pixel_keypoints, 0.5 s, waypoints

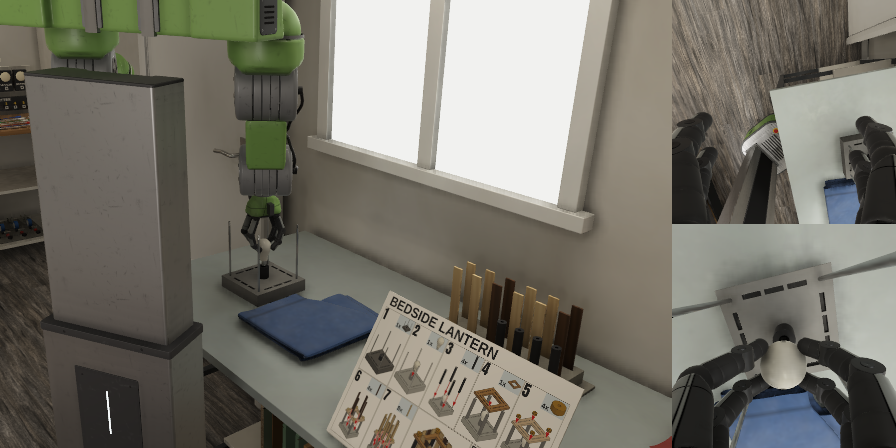R -203 58 1845, -4 94 34, 85 -15 51, 25, tips 19 -21 146, 18 20 146, -18 20 146, -18 -21 146. L -591 -169 1829, -3 94 34, 87 -14 47, 126, tips 18 74 147, 18 -74 147, -18 -74 147, -18 74 147. Base. Camera 826, 4 -94 -34

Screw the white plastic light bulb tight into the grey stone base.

R427474502422535504432533500t499507498i501488496m501489497r501513496 L285344500
